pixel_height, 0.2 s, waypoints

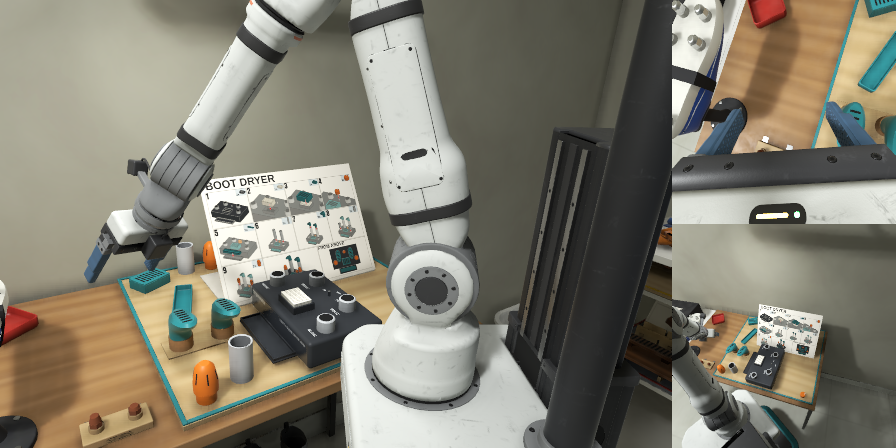R -335 347 698, -56 80 21, 56 18 81, 94. Base. Camera 574, 1 35 94, 100 -3 0

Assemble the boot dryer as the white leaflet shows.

R127266205496499496500 B500500500
